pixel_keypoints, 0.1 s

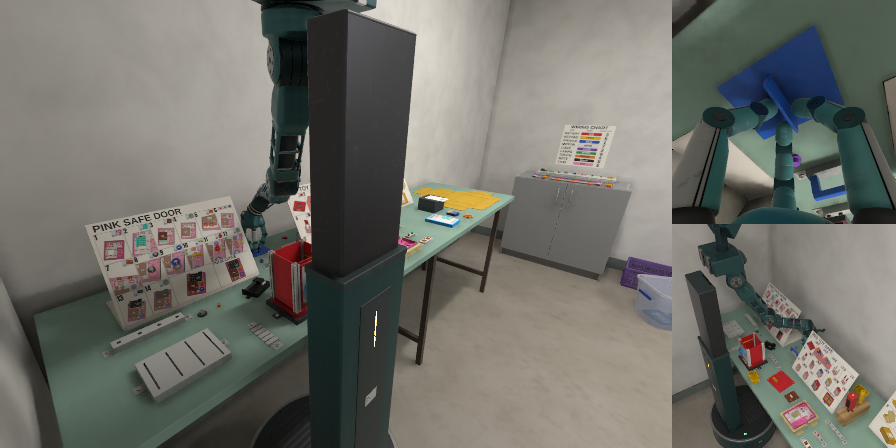R -333 94 1257, -1 94 35, 98 8 -20, 17, tips 0 -16 153, 15 9 152, -14 8 153. Base. Camera 559, 1 -94 -35

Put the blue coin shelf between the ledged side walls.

R416495503417535502422536504t500506500i496498500m505497500 B500500500
